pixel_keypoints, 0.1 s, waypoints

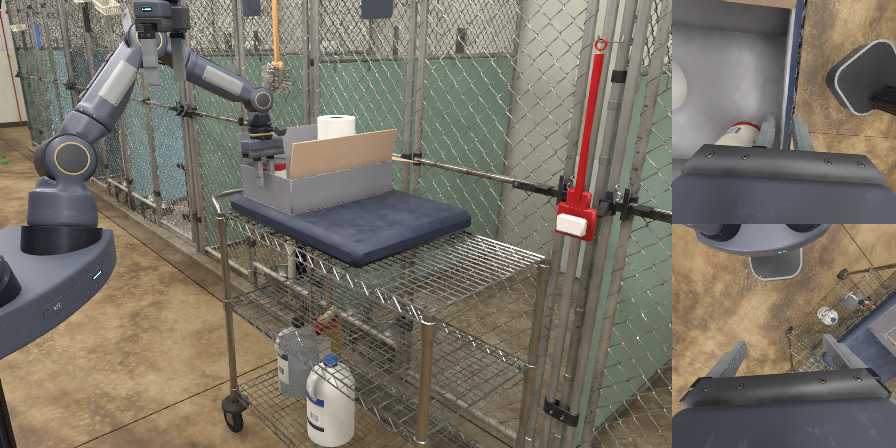R -298 -261 934, 0 95 32, 9 -32 94, 110. L -197 -119 1487, 6 97 24, -77 20 -60, 22. Camera 1371, 0 -95 -33

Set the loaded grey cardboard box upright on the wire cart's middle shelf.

R324169499316282500345275500 L425380503423444503436441503
